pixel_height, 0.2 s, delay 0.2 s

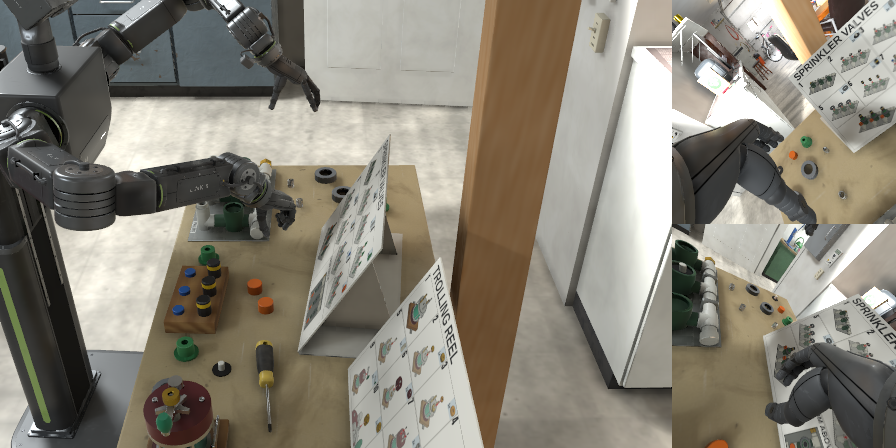R -122 862 1245, 0 100 1, 72 0 69, 30, tips 12 18 105, 20 60 105, 6 61 105, -8 34 55, -18 33 49. L -93 716 1521, 0 100 0, -100 0 5, 81, tips 13 10 103, 18 -89 104, 3 -90 105, -11 -90 102, -24 -88 86. Base. Camera 995, 0 56 83, 100 -1 0

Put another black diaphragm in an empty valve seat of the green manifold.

R283253108499494500499t500500500i500500500m500500499r500500500l500500500 L293105279500500500500
